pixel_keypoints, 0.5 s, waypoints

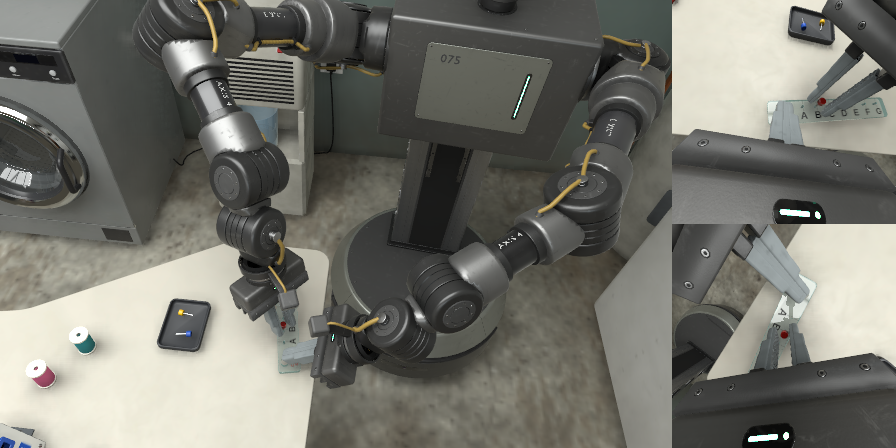R -87 162 876, 15 76 64, -72 52 -45, 16. L -70 208 845, -76 30 57, 16 -76 62, 0. Camera 812, 3 -63 -78

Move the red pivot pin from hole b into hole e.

R430569497451640494442651502 L513675503457688504454705504
